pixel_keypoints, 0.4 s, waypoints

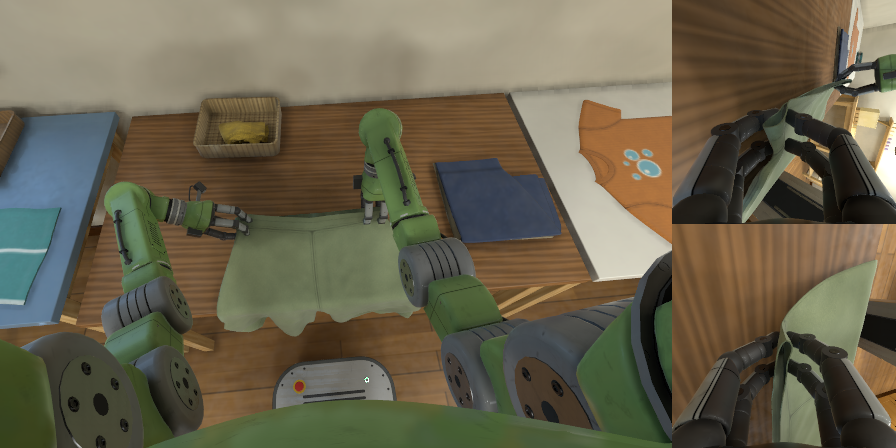R 94 -19 841, 1 68 73, 8 73 -68, 0, tips 19 -8 148, 18 7 148, -18 6 148, -18 -8 147. L -228 8 827, 82 21 53, 57 -35 -74, 0, tips 18 5 145, 18 -10 144, -18 -8 141, -18 7 140. Base. Head -5 62. Camera 813, 0 -46 -89

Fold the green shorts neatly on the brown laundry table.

R539434497535484498536492498t500531480i500458469m500460469r500539472 L360487496410501497407505497t501486492i500515494m500513494r500488494 B499500500
